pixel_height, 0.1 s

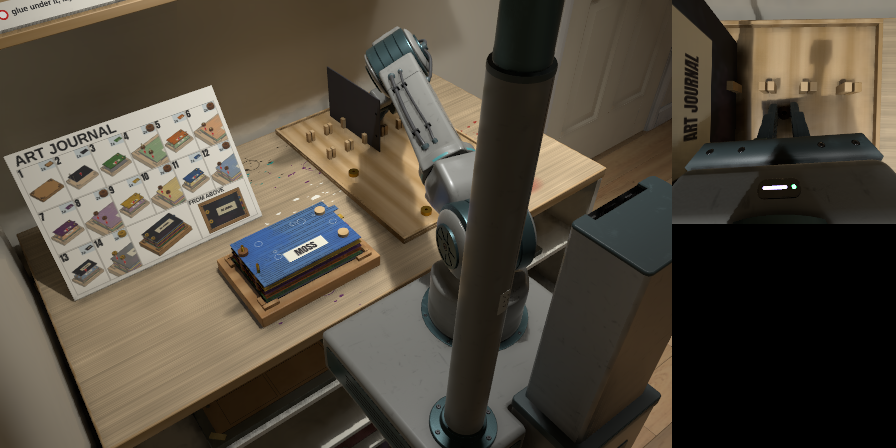R 62 838 1375, -32 87 38, 77 0 64, 18. Base. Camera 863, -4 66 75, 100 5 0

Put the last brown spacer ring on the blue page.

R375116027500500500482 B500500500
